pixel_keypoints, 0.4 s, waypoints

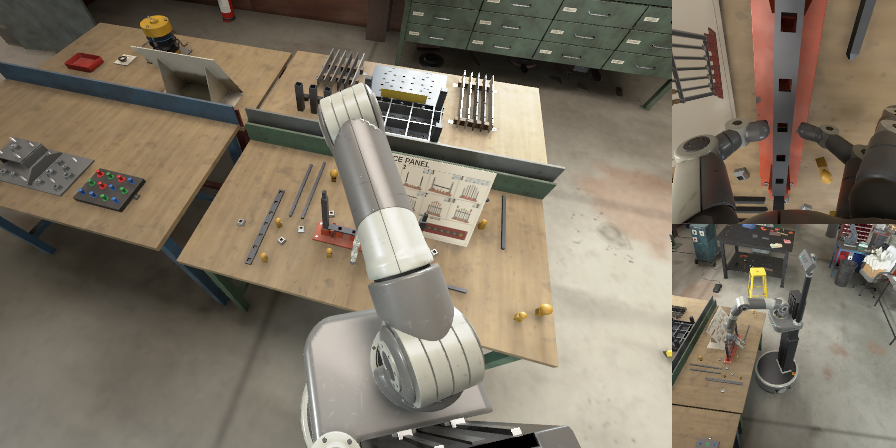R 121 44 1140, -1 54 84, -27 81 -52, 35, tips 0 -30 158, 30 124 157, 0 28 161, -30 122 159. Base. Head -10 58. Camera 1051, 0 -53 -85

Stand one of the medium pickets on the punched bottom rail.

R536489476534509475532523480t500503499i500499500m500494497r500501498 B500500500
